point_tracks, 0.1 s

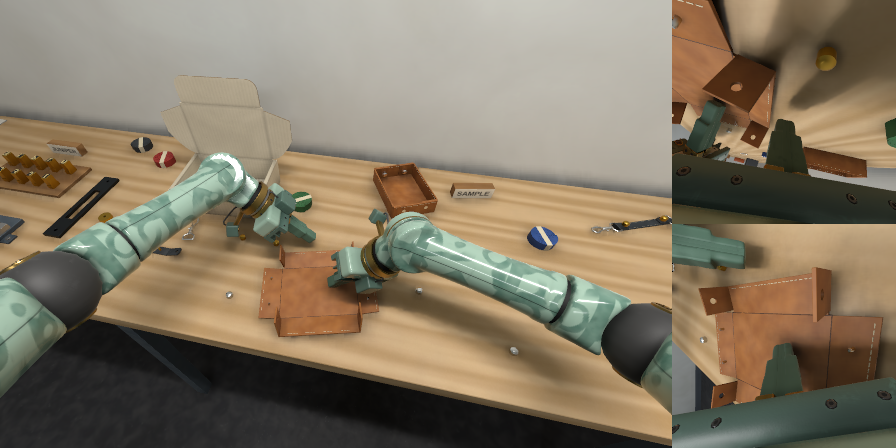R -3 113 615, -57 41 71, 81 13 57, 0. L -58 25 667, 68 51 52, -2 -69 72, 0. Base. Head 0 48. Camera 1330, 0 -67 -74
0: (373.4, 260.3, 0.530)
1: (329.5, 280.0, 0.610)
2: (337.7, 280.3, 0.621)
10: (263.1, 204.2, 0.605)
11: (308.1, 231.4, 0.674)
12: (307.8, 238.1, 0.660)
base: (0.000, 0.000, 0.000)
head: (-0.001, 0.838)

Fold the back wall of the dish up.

0: (373.0, 262.2, 0.535)
1: (329.9, 281.8, 0.615)
2: (338.1, 282.0, 0.626)
10: (264.8, 207.3, 0.613)
11: (310.0, 233.3, 0.681)
12: (309.9, 239.8, 0.666)
